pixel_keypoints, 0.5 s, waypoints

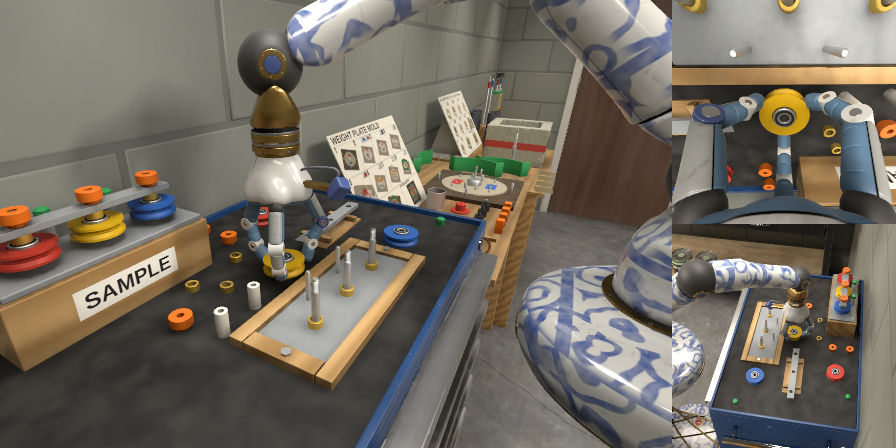R -72 48 542, 1 92 39, -86 20 -46, 52, tips 0 -33 147, 29 17 146, -30 17 147. Base. Camera 295, 1 -91 -41

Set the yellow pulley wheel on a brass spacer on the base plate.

R479354383500491390462506397t500509498i491494497m511493497 B500500500
